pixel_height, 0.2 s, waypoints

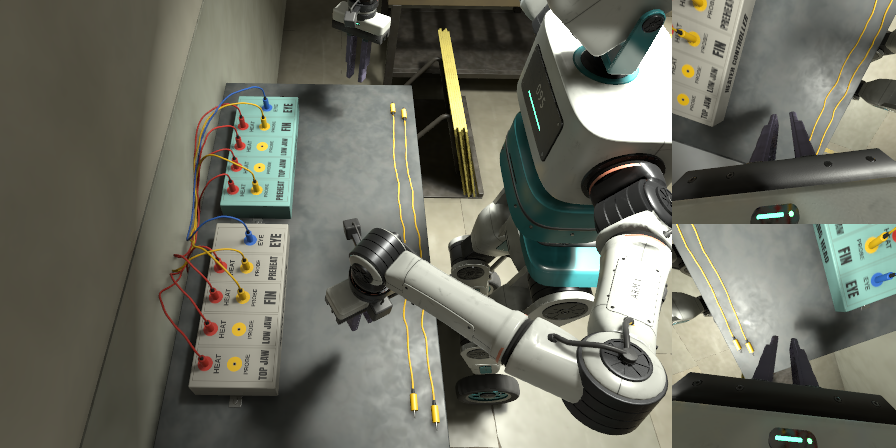R 58 836 1008, -4 100 -6, -87 -1 50, 22. L 50 835 346, -4 100 7, 88 0 48, 21. Base. Camera 971, 1 83 55, 100 -1 0

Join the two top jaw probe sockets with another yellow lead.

R379079115526479488500 L395357115472522488500 B499500500
